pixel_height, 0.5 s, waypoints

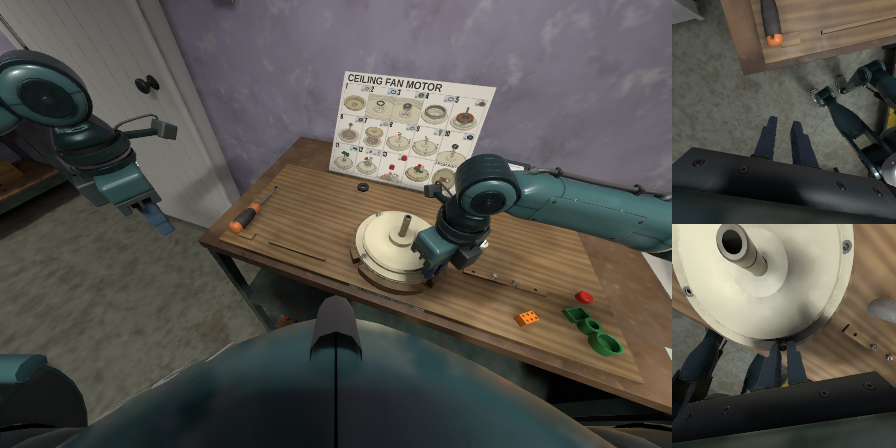R 187 386 226, 0 100 0, 91 0 41, 10. L -303 289 262, 0 100 1, 71 0 -71, 20. Base. Head 0 48. Camera 463, 0 74 67, 100 0 0

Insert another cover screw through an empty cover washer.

R428271069500502501490 L161222173501500500500 E495495
